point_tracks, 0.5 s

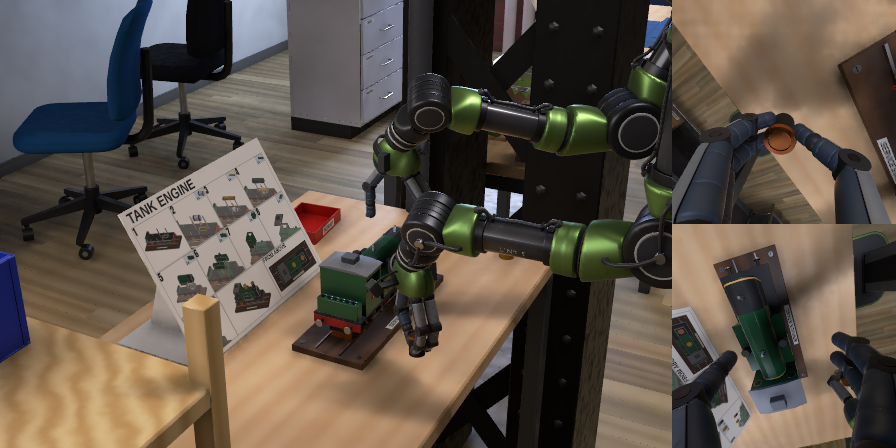R 112 -12 1697, 5 91 40, 78 22 -59, 104, tips 0 -61 145, 12 59 147, -12 59 147. L 132 193 1554, 8 95 31, -40 -25 88, 17, tips 0 17 144, 12 -17 146, -12 -17 146. Base. Camera 1756, -2 -91 -42
0: (395.4, 153.4, 1.648)
1: (369.6, 209.1, 1.733)
2: (425.6, 223.7, 1.660)
3: (0.000, -0.061, 0.145)
4: (0.012, 0.059, 0.147)
5: (-0.012, 0.059, 0.147)
10: (411.2, 272.2, 1.517)
11: (409.8, 335.9, 1.571)
12: (420.5, 344.0, 1.538)
13: (0.000, 0.017, 0.144)
14: (0.012, -0.017, 0.146)
15: (-0.012, -0.017, 0.146)
base: (0.000, 0.000, 0.000)

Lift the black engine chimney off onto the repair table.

0: (351.7, 169.4, 1.576)
1: (321.3, 226.8, 1.655)
2: (384.2, 241.2, 1.599)
10: (411.7, 301.0, 1.533)
11: (412.0, 365.0, 1.579)
12: (418.4, 370.0, 1.560)
13: (0.000, 0.002, 0.139)
14: (0.012, -0.007, 0.143)
15: (-0.012, -0.006, 0.142)
